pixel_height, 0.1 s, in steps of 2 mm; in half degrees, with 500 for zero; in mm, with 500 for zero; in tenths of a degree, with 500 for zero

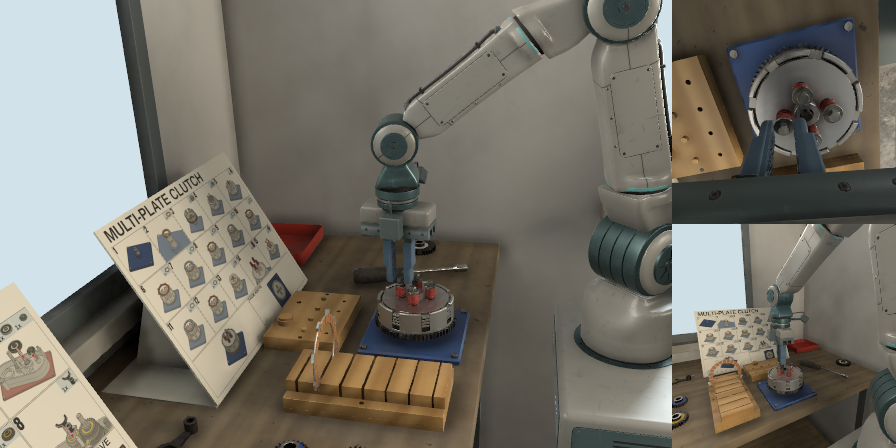R 78 472 1004, 1 100 0, 92 -1 -39, 18. Base. Camera 1402, -2 35 94, 100 6 0

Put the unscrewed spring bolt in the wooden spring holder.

R399273465500557501500 B500500500
